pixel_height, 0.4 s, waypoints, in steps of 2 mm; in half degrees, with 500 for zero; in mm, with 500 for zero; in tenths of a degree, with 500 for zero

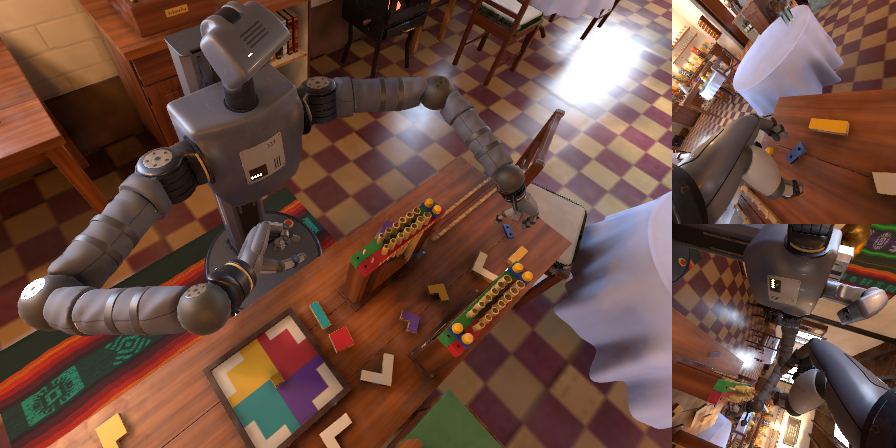R -30 610 326, 84 44 32, -34 -2 94, 14, tips 15 27 124, 15 67 125, 6 43 74, -10 40 66, -21 39 60. L 615 886 590, 1 100 7, -100 0 7, 72, tips 15 -4 124, 24 -89 126, 6 -92 125, -10 -40 66, -21 -39 59. Base. Camera 1730, 7 84 53, 100 -8 0

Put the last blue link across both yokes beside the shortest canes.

R296246560500500500499t500500500i500500500m500500500r500500500l500499499 L515222409493483500468t500484500i500514500m500518500r500500500l500500500 B500500500
